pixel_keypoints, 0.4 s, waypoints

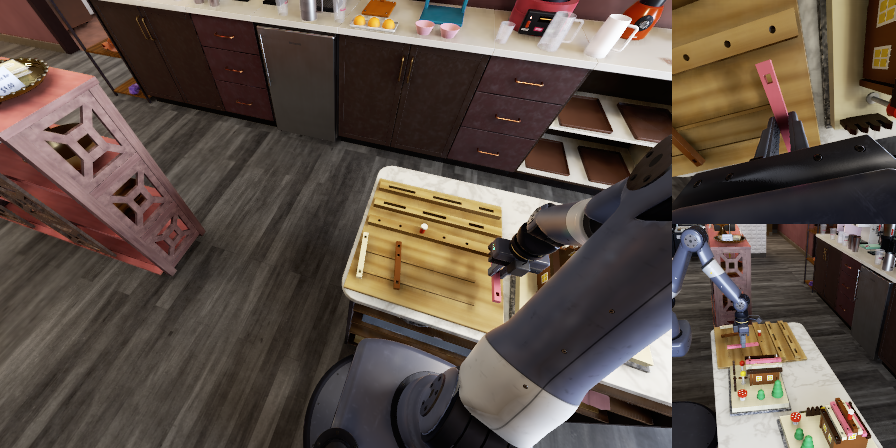R 425 128 707, 0 57 82, 96 24 -16, 16. Base. Camera 752, 0 -57 -82

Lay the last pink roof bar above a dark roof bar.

R751516447708551454720556454 B500500500
